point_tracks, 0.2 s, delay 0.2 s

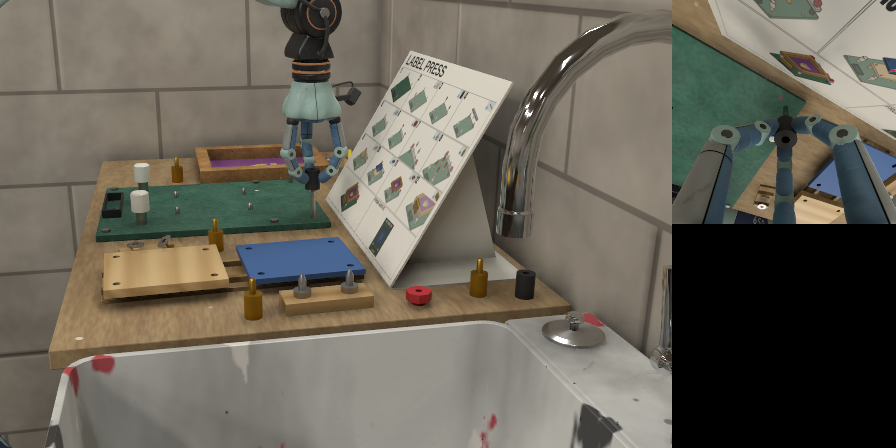R -39 -81 1257, 0 95 31, 21 31 -93, 18, tips 0 -15 146, 16 9 146, -15 9 146. Base. Camera 391, 1 -95 -30
0: (310.4, 97.7, 1.220)
1: (308.7, 169.6, 1.275)
2: (313.0, 175.3, 1.240)
3: (0.000, -0.015, 0.146)
4: (0.016, 0.009, 0.146)
5: (-0.015, 0.009, 0.146)
base: (0.000, 0.000, 0.000)

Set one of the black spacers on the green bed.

0: (310.4, 99.7, 1.221)
1: (309.6, 172.6, 1.269)
2: (312.2, 176.1, 1.248)
3: (0.000, -0.005, 0.141)
4: (0.003, 0.001, 0.139)
5: (-0.003, 0.003, 0.140)
